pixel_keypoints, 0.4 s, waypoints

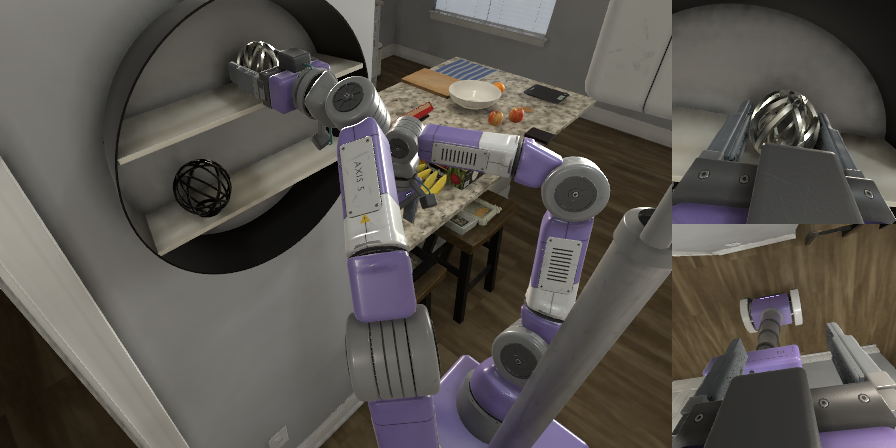R 131 6 934, 1 74 67, 72 -47 51, 94. L -125 -252 661, -70 -48 54, 72 -47 51, 70. Camera 2006, -1 -74 -67

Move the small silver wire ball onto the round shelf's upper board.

R562438500 L470299501447253508392280495
